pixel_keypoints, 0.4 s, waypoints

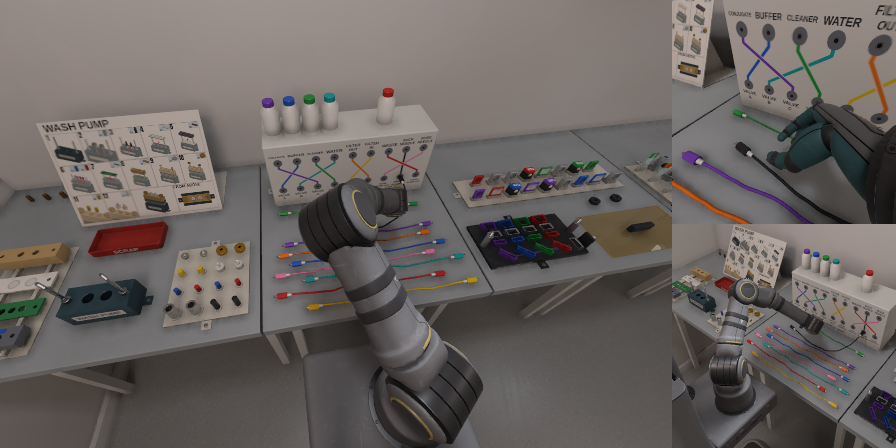R -13 -26 810, -63 59 51, -20 -76 62, 11, tips 13 23 104, 13 56 106, 5 36 62. Base. Head -10 51. Camera 675, 0 -63 -78

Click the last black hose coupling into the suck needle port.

R521472519488503510489488519t500500500i500500500m500500500 B500500500
